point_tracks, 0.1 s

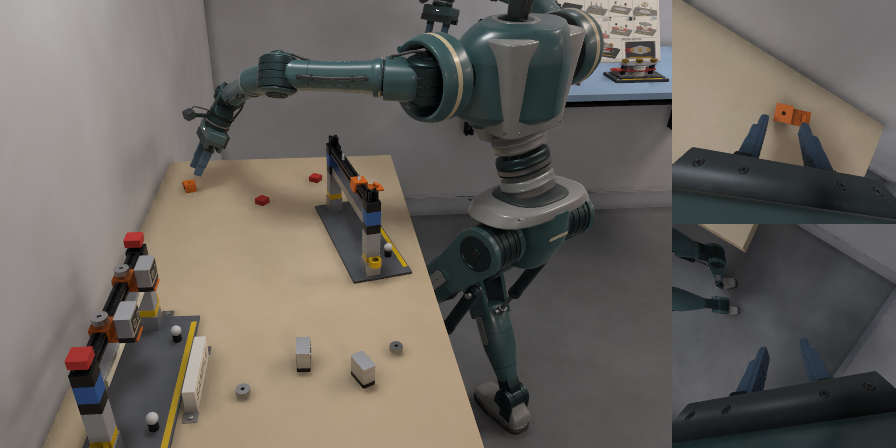R 312 -572 1905, -17 93 33, -71 -35 61, 43. L -372 -151 1586, -46 84 28, -37 -47 80, 42. Base. Camera 734, -1 -86 -51
0: (441.1, 5.7, 1.866)
1: (440.4, 46.6, 1.886)
2: (424.4, 43.2, 1.924)
10: (214.0, 126.5, 1.552)
11: (193.9, 161.9, 1.611)
12: (198.2, 171.1, 1.561)
base: (0.000, 0.000, 0.000)

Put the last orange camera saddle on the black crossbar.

0: (441.1, 5.6, 1.866)
1: (440.5, 46.5, 1.886)
2: (424.5, 43.2, 1.924)
10: (212.4, 129.7, 1.555)
11: (192.4, 164.9, 1.614)
12: (196.7, 174.2, 1.564)
